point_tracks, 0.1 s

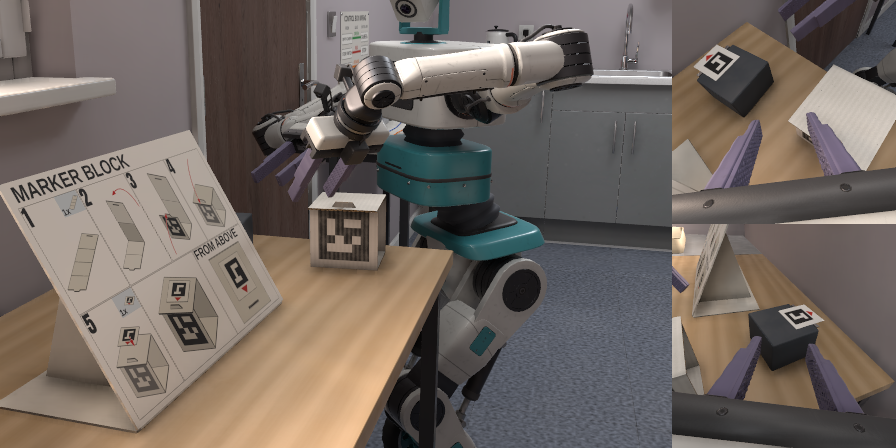R -127 -92 1542, -60 57 -57, -74 -12 66, 59. L -39 -57 1347, -38 58 72, 83 -13 55, 59. Base. Camera 1244, 0 -97 -26
0: (307.4, 143.7, 1.610)
1: (283.4, 177.1, 1.516)
2: (255.5, 173.8, 1.568)
10: (339.7, 143.1, 1.261)
11: (331.5, 186.7, 1.369)
12: (292.0, 191.7, 1.326)
base: (0.000, 0.000, 0.000)

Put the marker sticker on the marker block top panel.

0: (307.1, 143.7, 1.611)
1: (283.1, 177.2, 1.517)
2: (255.2, 173.9, 1.569)
10: (339.5, 143.3, 1.261)
11: (331.5, 186.8, 1.369)
12: (292.0, 191.9, 1.326)
base: (0.004, 0.000, 0.021)
